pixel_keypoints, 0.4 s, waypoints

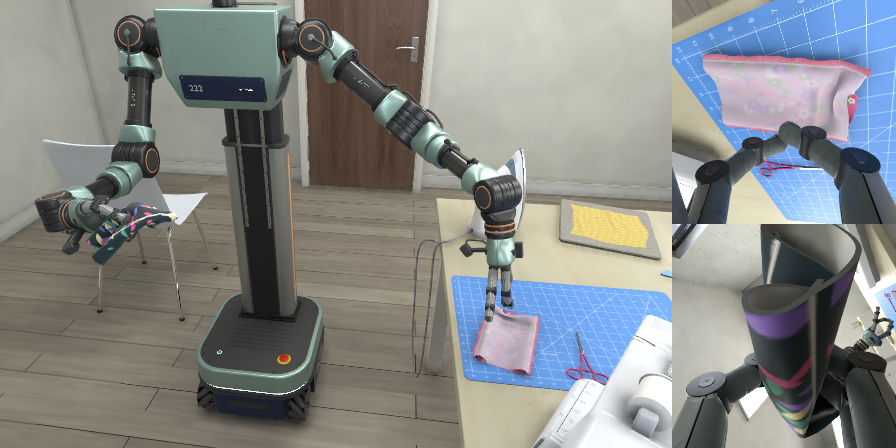R -379 -6 835, 85 8 -52, 40 55 74, 0, tips 0 -5 142, 12 8 143, -12 7 143. L 358 165 976, 15 96 22, 49 -27 83, 41, tips 0 4 142, 12 -103 129, -12 -4 142. Camera 1448, 0 -88 -48

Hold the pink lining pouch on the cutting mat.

R255487499288490499296499499t500510495i500487493m500487494 L663534500669607496664622502t500499500i500498498m500501500
